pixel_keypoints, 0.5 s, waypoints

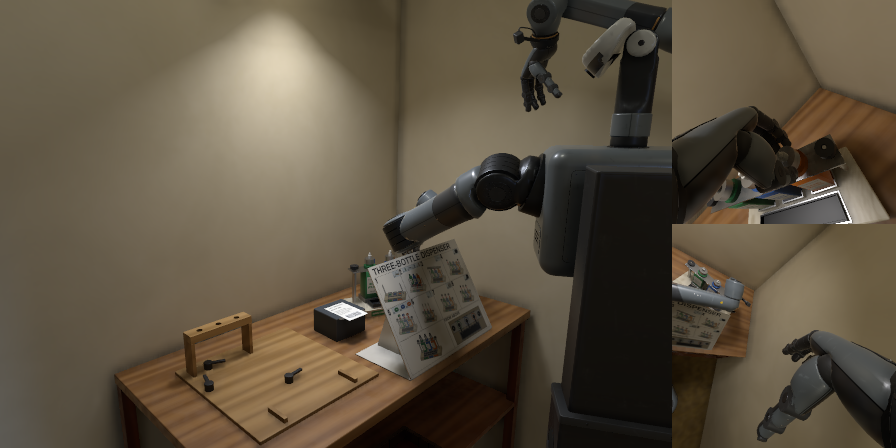R 539 -322 1208, 36 93 3, -11 1 99, 96, tips 17 -13 122, 29 106 123, 6 107 125, -18 107 121. L 261 99 1645, -1 98 22, 53 19 -83, 28, tips 16 -24 123, 25 -68 124, 6 -68 124, -13 -41 60. Base. Camera 653, -1 -97 -23

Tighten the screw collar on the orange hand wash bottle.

R689249501t500500500i500500500m500500500r500500500 L574492501571543504574540498t502483496i499507498m500506498r500499498 B500500500
